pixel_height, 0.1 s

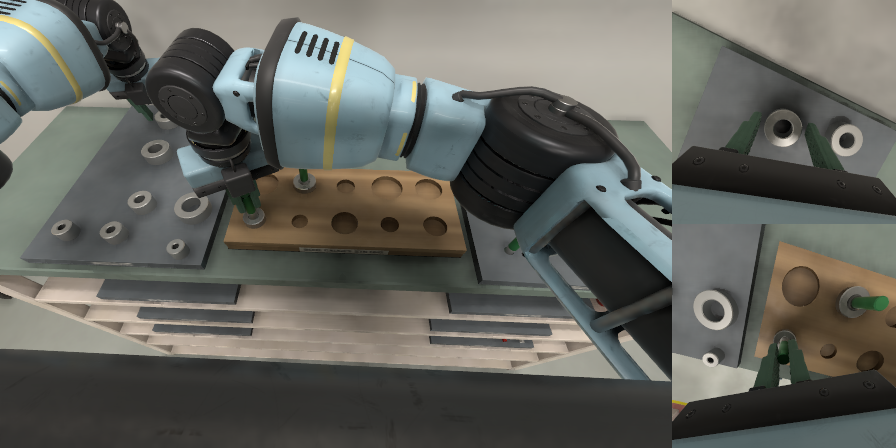R -142 361 286, -4 100 9, 90 0 44, 14. L -383 392 565, -5 96 29, 99 0 17, 62. Base. Head 3 56. Camera 437, 0 83 56, 100 0 0

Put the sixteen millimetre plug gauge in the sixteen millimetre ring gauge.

R248204067500500500486 L164111044 B500500500
